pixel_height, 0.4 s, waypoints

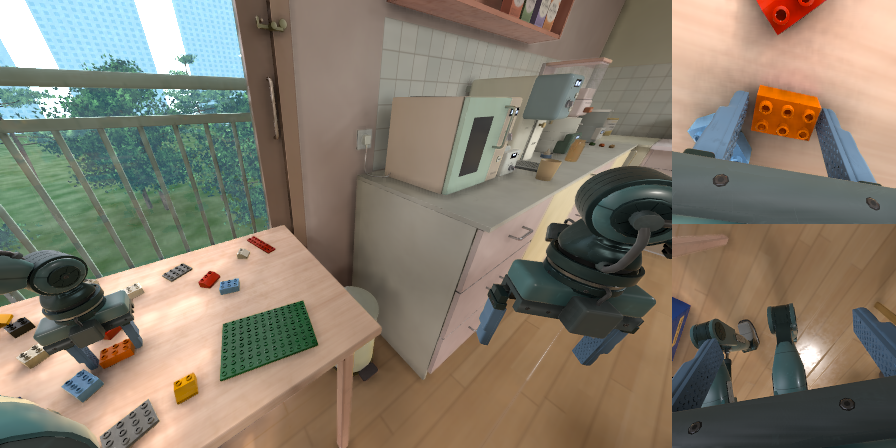R 272 294 191, 0 100 0, 97 0 -23, 110. L -446 445 272, 0 100 0, 79 0 62, 59. Base. Head 14 29. Camera 462, 0 49 87, 100 0 0

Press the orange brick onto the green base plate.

L115350017500500500478 B500500500
